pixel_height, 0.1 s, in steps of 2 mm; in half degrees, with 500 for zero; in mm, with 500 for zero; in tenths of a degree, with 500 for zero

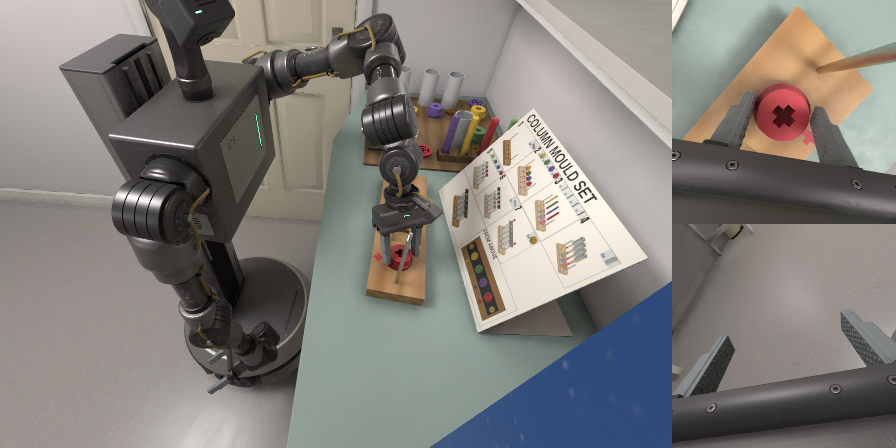R -374 1120 347, -81 37 -46, -32 39 87, 110. L 155 569 429, 11 94 -32, -95 0 -32, 58. Base. Camera 1487, 2 74 67, 100 -2 0

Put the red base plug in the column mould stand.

R211374184 L402246469 B500500500
